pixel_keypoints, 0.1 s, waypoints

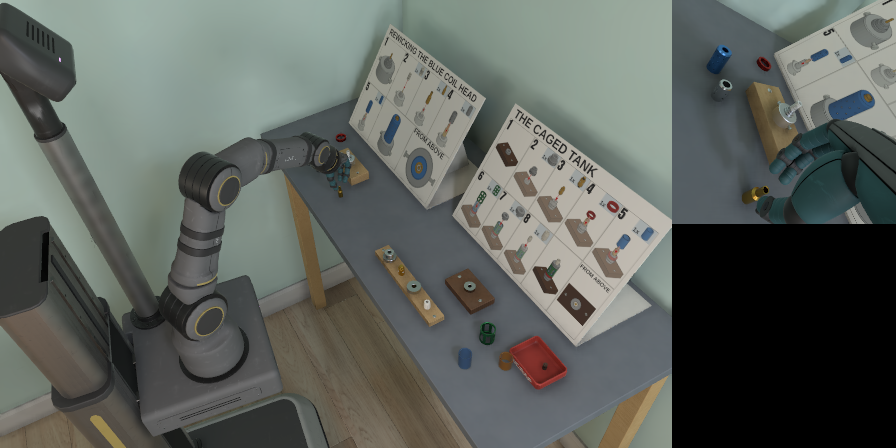R 8 -104 1488, 10 70 71, 49 -66 57, 21, tips 13 22 104, 20 56 105, 5 56 105. Base. Camera 1852, -10 -70 -71

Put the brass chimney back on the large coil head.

R498394514500455514506443511t500504500i500496500m500495500 B500499501
